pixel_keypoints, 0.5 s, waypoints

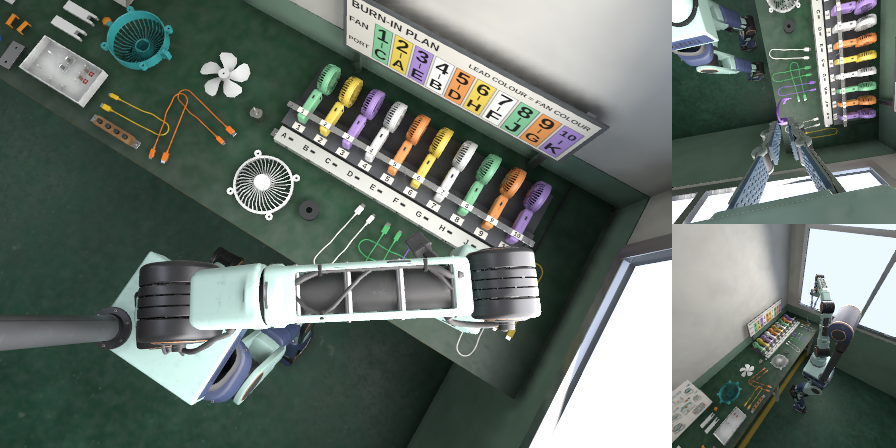R 160 110 732, -2 18 98, 46 -87 17, 15. Base. Camera 1232, -1 -20 -98

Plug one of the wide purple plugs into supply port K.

R619597500596610502601592498 B500430500
